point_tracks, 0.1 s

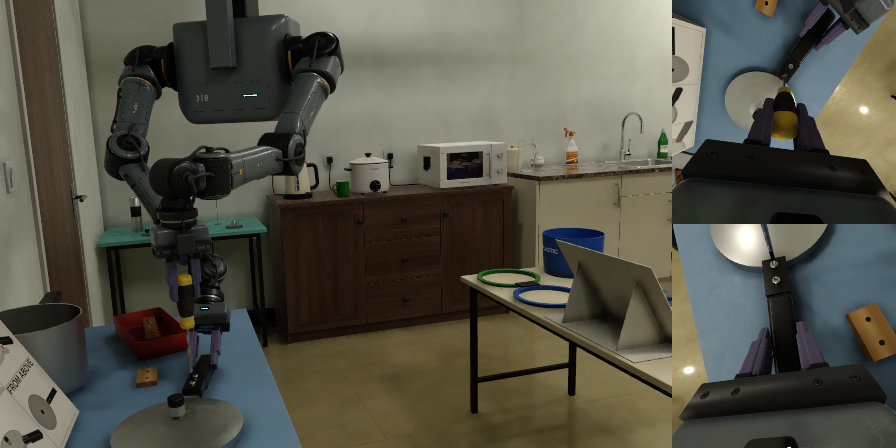R -272 283 1230, 5 84 -53, -100 4 -2, 34. L -276 124 1093, 4 98 18, 89 -11 44, 29. Base. Camera 513, -4 -98 -17
0: (206.2, 307.2, 1.294)
1: (215.6, 360.3, 1.231)
2: (189.1, 361.6, 1.229)
10: (178.2, 226.3, 1.072)
11: (196.8, 288.9, 1.104)
12: (170.2, 293.2, 1.082)
base: (0.000, 0.000, 0.000)

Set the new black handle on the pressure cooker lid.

0: (206.2, 307.3, 1.294)
1: (207.3, 361.0, 1.231)
2: (197.5, 361.5, 1.230)
10: (178.6, 225.8, 1.075)
11: (188.6, 289.1, 1.104)
12: (180.2, 291.9, 1.087)
